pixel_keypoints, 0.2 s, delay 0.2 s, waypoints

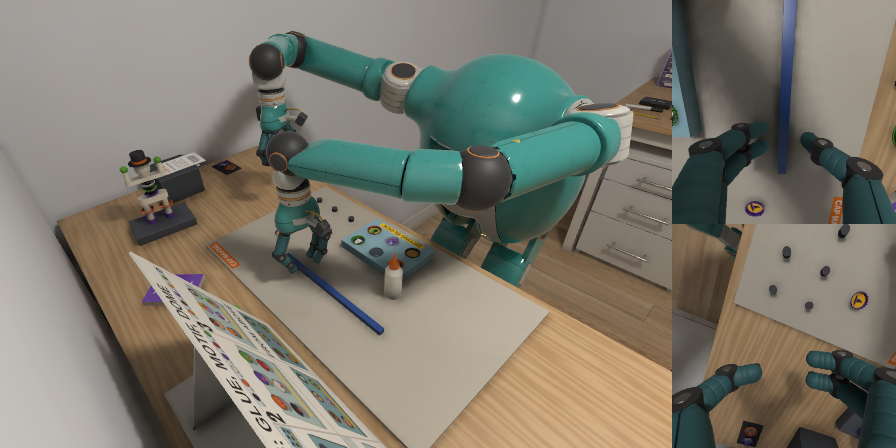R -134 -157 971, 5 80 59, -39 56 -73, 42, tips 0 -30 129, 12 29 130, -12 29 130. L -66 72 786, 6 81 59, -76 42 -50, 34, tips 0 27 146, 12 -25 147, -12 -25 146. Base. Camera 557, -5 -81 -59

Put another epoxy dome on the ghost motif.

R438336499452396502438415497t500500500i500500500m500500500 L460490511455572508478552512t500500500i500500500m500500500 B500500500
